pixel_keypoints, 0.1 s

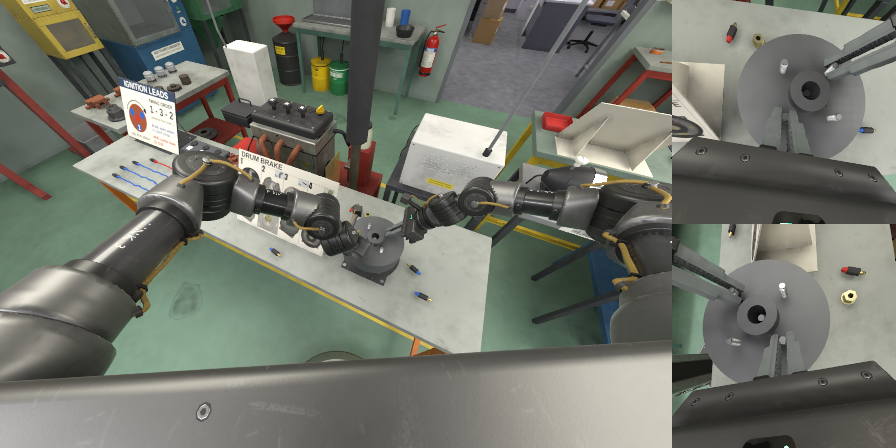R 183 30 754, -56 34 76, 28 -78 56, 9. L 81 58 735, 36 11 93, 79 49 -36, 9. Base. Camera 783, 0 -59 -81

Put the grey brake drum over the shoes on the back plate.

R583494499552516502553510495 L513524500526528503521524498 B500500500
